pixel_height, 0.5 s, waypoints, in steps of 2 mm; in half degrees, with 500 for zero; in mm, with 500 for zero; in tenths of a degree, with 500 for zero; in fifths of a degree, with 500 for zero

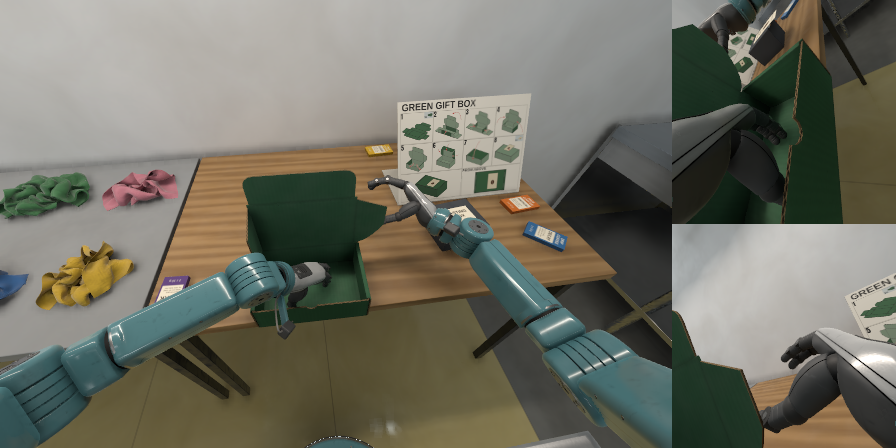R 92 423 468, -97 23 7, -3 -41 91, 75, tips 15 2 124, 21 92 125, 4 92 125. L -62 564 305, -7 99 10, -72 2 -69, 78, tips 14 1 124, 21 -92 125, 5 -92 125. Base. Head -8 47. Camera 1360, 0 73 68, 100 0 0

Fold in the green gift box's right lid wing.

R374223465488499502501t500500500i500500500m500500500 L307296391500500499485t503489501i501499500m500500500 B500500500
